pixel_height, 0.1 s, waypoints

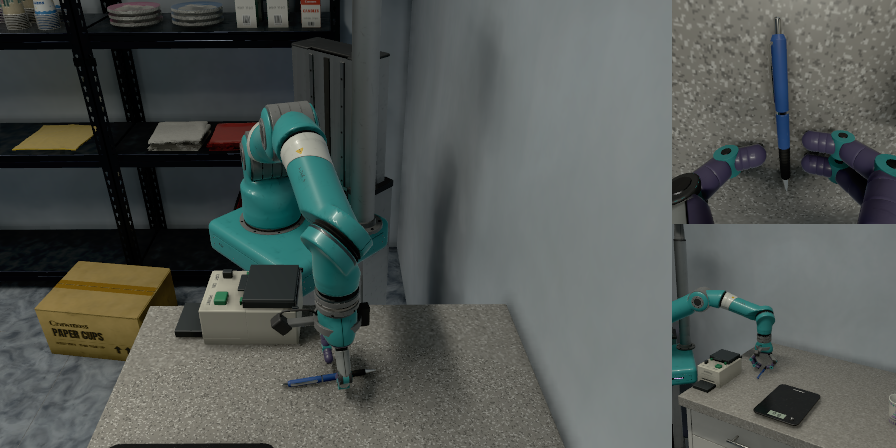R -2 597 562, 0 100 0, -20 0 98, 24, tips 0 -20 108, 10 19 109, -10 18 109. Camera 612, 0 52 85, 100 1 0

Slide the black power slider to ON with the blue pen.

R337378000500499499490t500505500i500495500m500495500
